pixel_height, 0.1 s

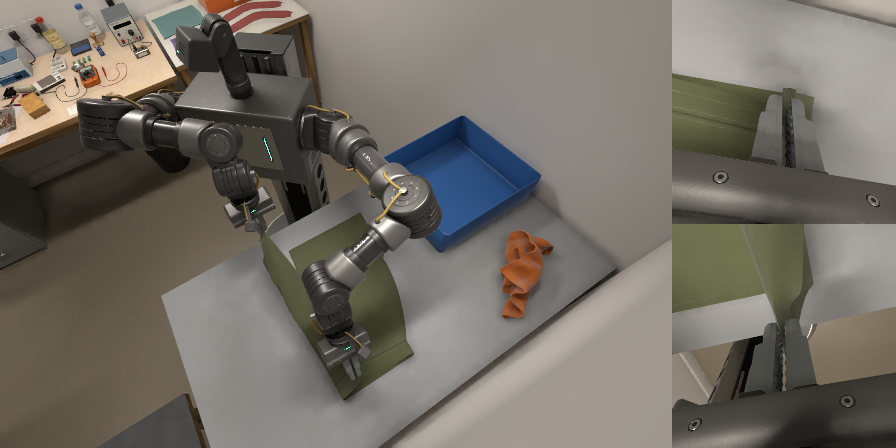R -272 756 474, 0 100 0, -86 0 -51, 5. L -36 879 126, 18 85 -49, -88 -8 -46, 5. Camera 996, -8 85 53, 100 9 0

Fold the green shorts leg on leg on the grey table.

R264226236500500500498 L362366104491505505498
